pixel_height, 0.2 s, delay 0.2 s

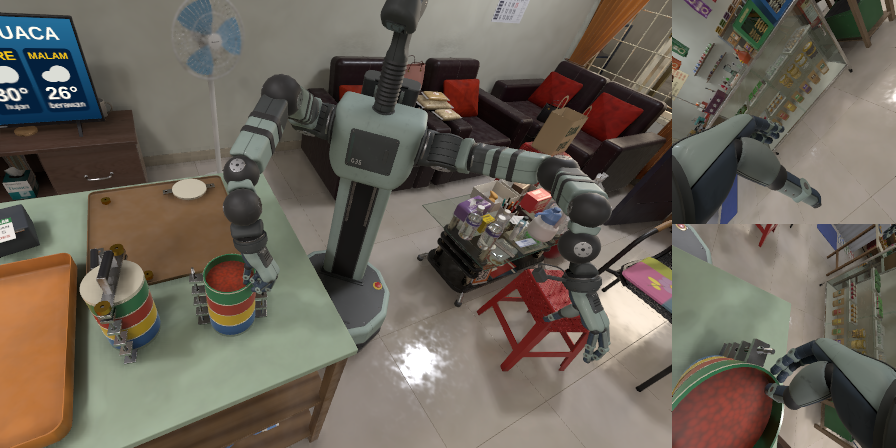R -90 630 463, -39 92 -6, 89 35 -29, 10, tips 13 25 104, 21 48 105, 6 47 104, -8 35 48. L 584 584 367, 1 100 -5, -44 5 90, 81, tips 13 10 103, 18 -89 104, 3 -89 105, -11 -90 102. Base. Camera 810, 10 67 73, 99 -15 0

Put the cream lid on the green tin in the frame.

R252272221500500500521t500491500i499512500m499513501r500498507 L567336227500500500500 B500500500
